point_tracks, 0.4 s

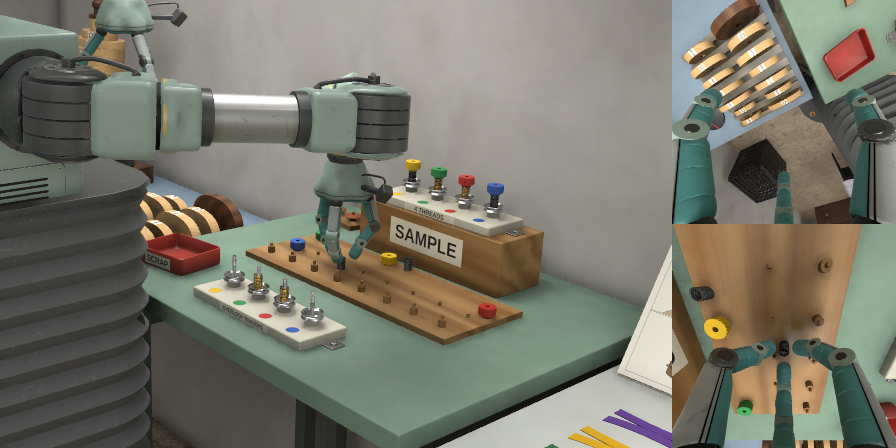R 9 42 1603, -4 95 30, -98 2 -20, 23, tips 0 -19 147, 17 10 147, -17 10 147. L -356 -236 1710, -4 95 30, 67 25 -70, 142, tips 0 82 147, 71 -41 147, -71 -41 147. Base. Camera 559, 4 -95 -30
0: (344.1, 176.6, 1.567)
1: (354.1, 249.2, 1.608)
2: (327.5, 249.9, 1.599)
3: (0.000, -0.019, 0.147)
4: (0.017, 0.010, 0.147)
5: (-0.017, 0.010, 0.147)
10: (123.6, 12.0, 1.674)
11: (150.6, 91.3, 1.653)
12: (101.0, 76.8, 1.767)
13: (0.000, 0.082, 0.147)
14: (0.071, -0.041, 0.147)
15: (-0.071, -0.041, 0.147)
base: (0.000, 0.000, 0.000)

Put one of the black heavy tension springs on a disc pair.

0: (343.9, 182.4, 1.570)
1: (354.0, 254.8, 1.610)
2: (327.3, 255.5, 1.601)
4: (0.018, 0.011, 0.147)
10: (123.6, 11.9, 1.674)
11: (150.7, 91.2, 1.652)
12: (101.0, 76.8, 1.766)
